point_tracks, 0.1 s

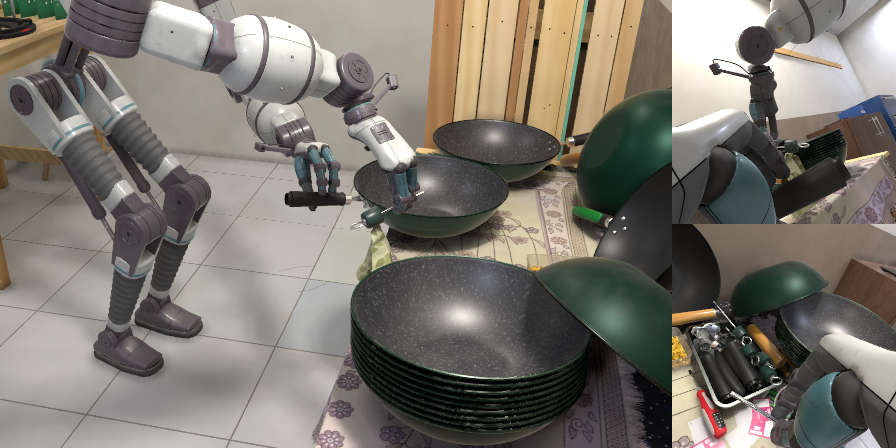R 126 -47 1400, 17 82 55, 45 43 -78, 0, tips 21 48 153, 29 67 154, 5 68 155. L -38 -65 1611, 16 91 -39, -41 42 81, 53, tips 21 -21 153, 30 -94 155, 6 -95 154. Base. Camera 1347, 2 -89 -46
0: (392.1, 144.1, 1.334)
1: (397.4, 196.5, 1.408)
2: (402.8, 200.7, 1.392)
3: (0.021, 0.048, 0.153)
4: (0.029, 0.067, 0.154)
5: (0.005, 0.068, 0.155)
10: (309.8, 147.3, 1.658)
11: (311.5, 201.2, 1.641)
12: (324.2, 186.3, 1.582)
13: (0.021, -0.021, 0.153)
14: (0.030, -0.094, 0.155)
15: (0.006, -0.095, 0.154)
base: (0.000, 0.000, 0.000)

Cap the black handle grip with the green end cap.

0: (389.1, 144.4, 1.332)
1: (394.1, 196.8, 1.406)
2: (399.4, 201.0, 1.391)
3: (0.023, 0.062, 0.149)
4: (0.029, 0.057, 0.151)
5: (0.006, 0.063, 0.152)
14: (0.029, -0.094, 0.155)
